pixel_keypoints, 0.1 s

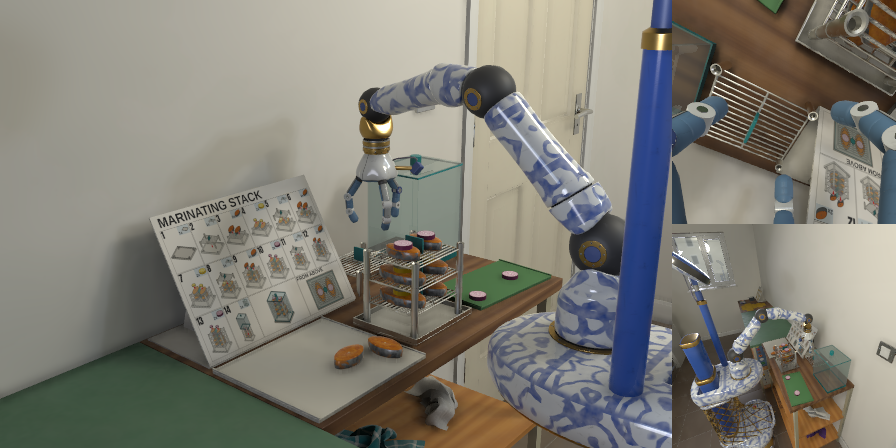R 92 -15 1781, 3 96 29, -69 23 -68, 92, tips 0 -59 147, 45 26 147, -44 25 147. Base. Camera 704, -1 -95 -30

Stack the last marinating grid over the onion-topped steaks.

R529427524542496520516511527t500509500i490494500m510494500 B500500500
